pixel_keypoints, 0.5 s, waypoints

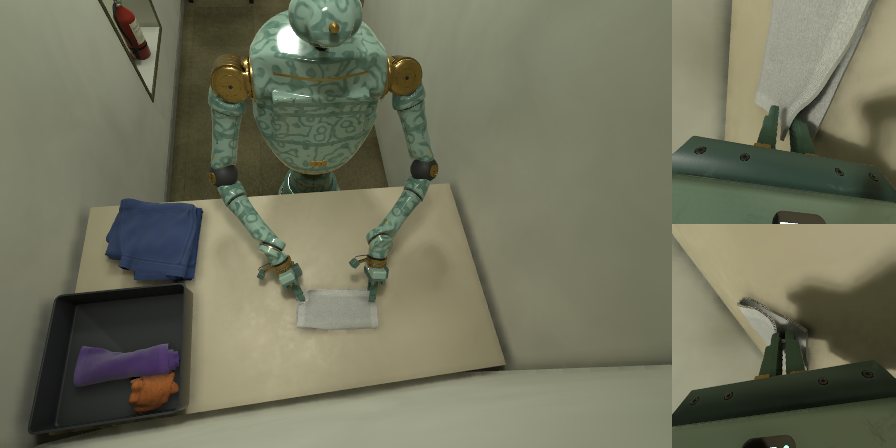R -120 250 1156, 42 84 34, -16 -30 94, 6. L 122 255 1175, -11 95 28, -16 -29 94, 16. Base. Camera 1186, 10 -42 -90

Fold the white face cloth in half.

R448565499465608504464604495 L538560500532603500535610500 B500500500
